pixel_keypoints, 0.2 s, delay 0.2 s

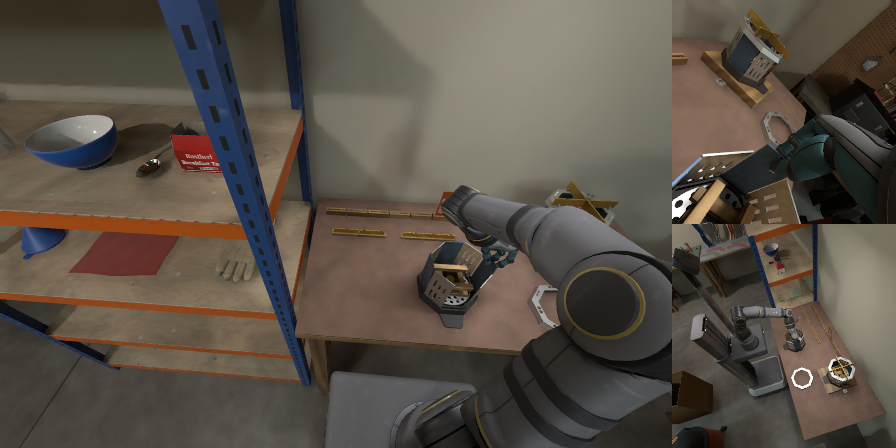R 366 88 638, 10 68 72, 99 2 -16, 0, tips 13 33 104, 18 43 106, 4 45 105. Base. Camera 668, 0 -68 -73

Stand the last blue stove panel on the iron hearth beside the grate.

R668508515647558512656559513t502509497i500495499m500498499 B500500500
